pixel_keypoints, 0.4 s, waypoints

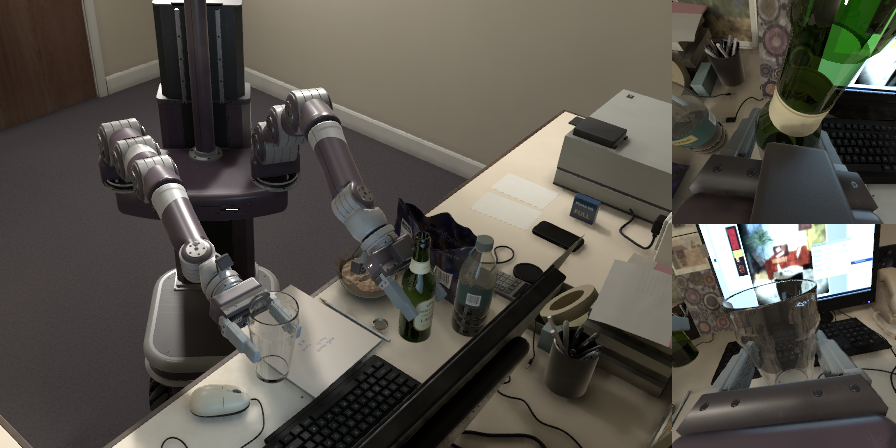R -105 197 1192, 66 58 -47, -73 36 -59, 80. L 159 141 1263, 57 80 -20, -75 40 -53, 65. Camera 992, 4 -81 -58

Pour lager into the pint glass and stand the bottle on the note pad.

R397573498459628511420661510 L535542492561635488593601473
